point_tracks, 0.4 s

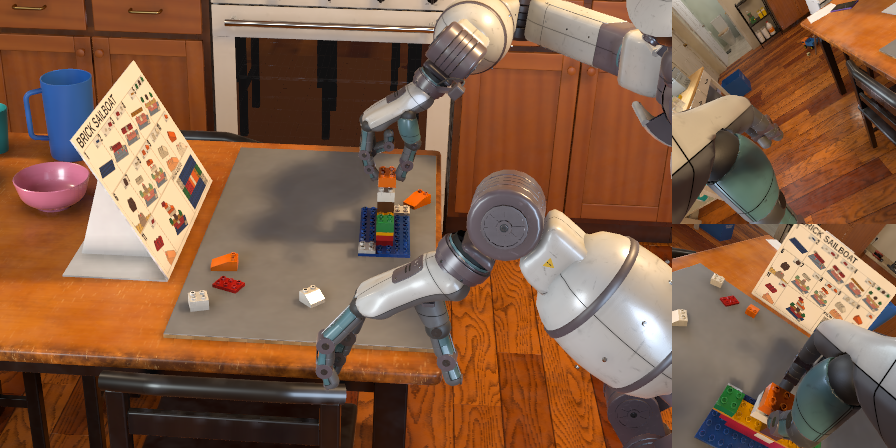R 93 -98 2000, -1 89 45, -100 -3 4, 14, tips 22 33 153, 24 79 155, 9 56 78. L 67 173 1294, -1 89 45, 100 4 -5, 119, tips 21 13 152, 30 -130 154, 6 -130 154. Base. Camera 969, 1 -89 -45
0: (387.5, 108.2, 1.946)
1: (394.7, 170.0, 1.999)
2: (376.1, 169.4, 2.001)
3: (0.022, 0.033, 0.153)
4: (0.024, 0.079, 0.155)
5: (0.009, 0.056, 0.078)
10: (394.9, 281.2, 1.239)
11: (449.9, 371.3, 1.290)
12: (332.9, 366.3, 1.297)
13: (0.021, 0.013, 0.152)
14: (0.030, -0.130, 0.154)
15: (0.006, -0.130, 0.154)
base: (0.000, 0.000, 0.000)

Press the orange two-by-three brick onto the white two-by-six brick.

0: (386.2, 110.5, 1.949)
1: (390.1, 171.9, 2.002)
2: (379.2, 171.6, 2.004)
3: (0.025, 0.053, 0.148)
4: (0.026, 0.060, 0.149)
10: (394.9, 281.0, 1.239)
11: (449.9, 371.1, 1.290)
12: (332.9, 366.1, 1.297)
